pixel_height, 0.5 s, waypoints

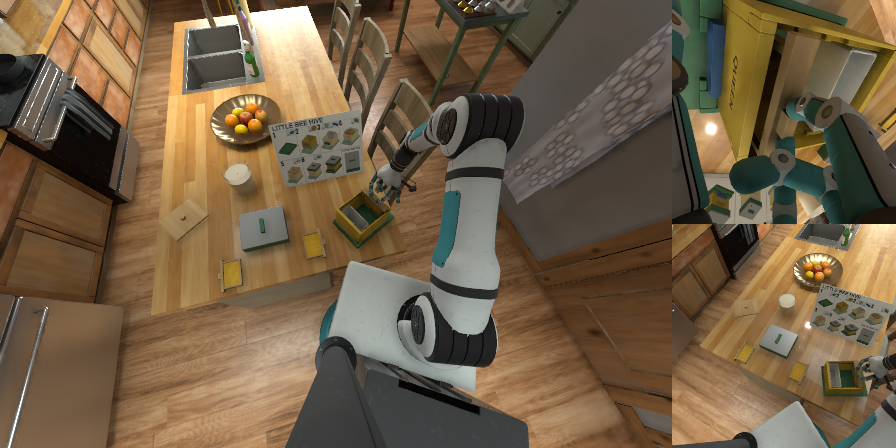R 169 801 499, -38 88 -29, -92 -38 3, 82, tips 0 -107 138, 17 -6 149, -13 -17 93, -10 15 149, -97 -31 140. Base. Camera 968, 0 91 42, 100 0 0

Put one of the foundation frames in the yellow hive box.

R375197157504500494485t500501501i486509492m500500500r512490492l500500500 B500500500
